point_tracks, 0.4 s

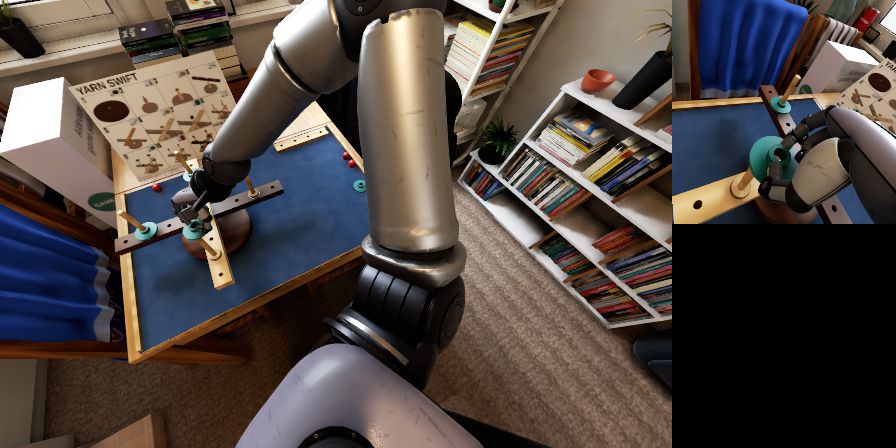R -291 9 506, -16 77 62, -90 -37 22, 9, tips 14 24 90, 15 53 92, 5 37 56, -8 35 50. Base. Head -52 59. Camera 668, 0 -51 -86
0: (181.0, 175.8, 0.431)
1: (200.1, 229.7, 0.503)
2: (189.4, 224.6, 0.509)
3: (0.014, 0.024, 0.090)
4: (0.015, 0.053, 0.092)
5: (0.005, 0.037, 0.056)
6: (-0.008, 0.035, 0.050)
base: (0.000, 0.000, 0.000)
head: (-0.902, 1.033)

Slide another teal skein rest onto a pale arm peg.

0: (178.2, 181.8, 0.431)
1: (196.0, 234.4, 0.503)
2: (188.5, 230.8, 0.507)
3: (0.015, 0.026, 0.089)
4: (0.015, 0.049, 0.091)
head: (-0.902, 1.031)
